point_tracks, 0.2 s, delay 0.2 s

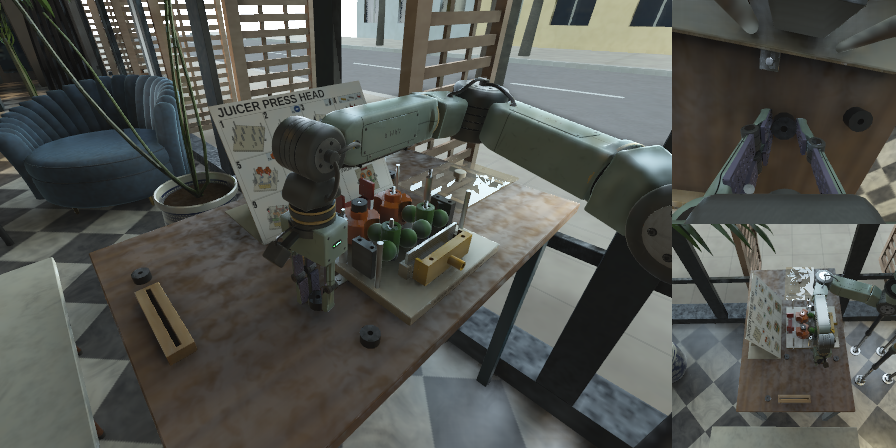R -30 114 535, 1 84 54, 77 33 -54, 30. Base. Camera 422, -1 -84 -54
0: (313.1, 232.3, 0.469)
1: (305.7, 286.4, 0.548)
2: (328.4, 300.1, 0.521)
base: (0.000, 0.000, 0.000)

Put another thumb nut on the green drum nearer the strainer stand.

0: (312.8, 227.8, 0.465)
1: (307.5, 284.2, 0.541)
2: (326.0, 295.3, 0.520)
